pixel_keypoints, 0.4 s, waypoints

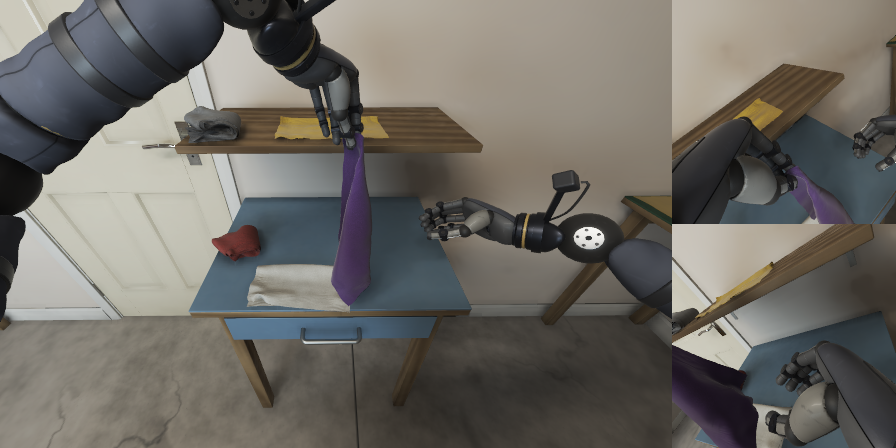R 182 5 500, -93 30 23, 0 -61 79, 32, tips 15 23 124, 21 70 126, 4 71 125, -12 71 121, -27 73 109. L 25 -132 392, 28 73 63, -35 68 -64, 0, tips 14 -38 125, 21 -51 126, 4 -48 125, -13 -47 122, -27 -49 109. Base. Head 0 38. Camera 1329, 0 -79 -62

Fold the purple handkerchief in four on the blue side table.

R659473500597516495588489504t500500500i500501500m500501500r500500500l500500500 L492231526511373506518365500t501484495i499509496m500504498r500500500l500500500 B500500501 E504495
